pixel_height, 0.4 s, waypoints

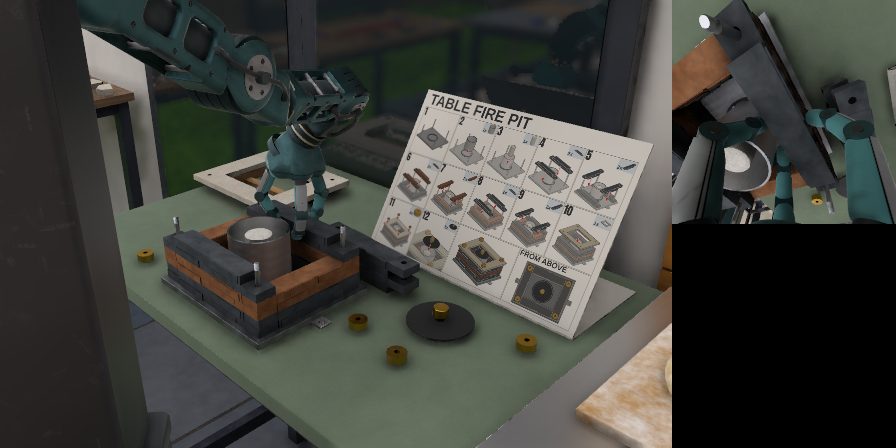R -79 510 1051, -7 100 -3, 96 6 -27, 44, tips 0 -26 151, 33 19 153, -23 14 151. Base. Camera 603, -1 44 90, 100 2 0

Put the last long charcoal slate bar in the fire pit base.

R293224092500500500521t500487501i504502499m487507501 B500500500
